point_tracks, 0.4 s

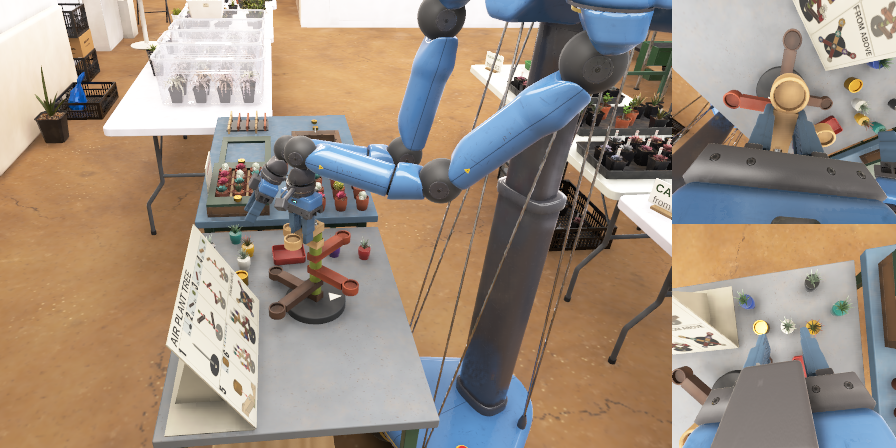R -245 -31 1527, -51 77 39, -16 -53 83, 45. L -84 27 1325, -2 85 53, -78 -34 52, 29. Base. Camera 989, 2 -85 -53
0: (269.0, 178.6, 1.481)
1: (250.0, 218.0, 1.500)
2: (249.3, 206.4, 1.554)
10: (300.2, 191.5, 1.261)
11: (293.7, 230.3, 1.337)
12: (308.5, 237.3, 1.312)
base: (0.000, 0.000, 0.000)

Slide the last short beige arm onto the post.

0: (269.0, 178.5, 1.481)
1: (250.0, 217.9, 1.500)
2: (249.4, 206.3, 1.554)
10: (300.5, 191.4, 1.261)
11: (292.0, 229.4, 1.341)
12: (310.7, 238.2, 1.309)
